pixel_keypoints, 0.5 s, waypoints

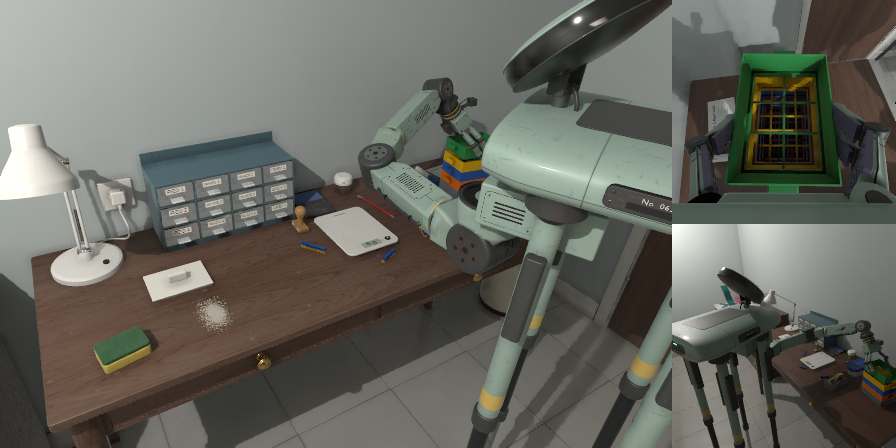R 440 -261 1563, 57 54 62, 37 50 -78, 105. Base. Camera 770, 3 -85 -53

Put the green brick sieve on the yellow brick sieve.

R617349506622376503643396508 B500500500
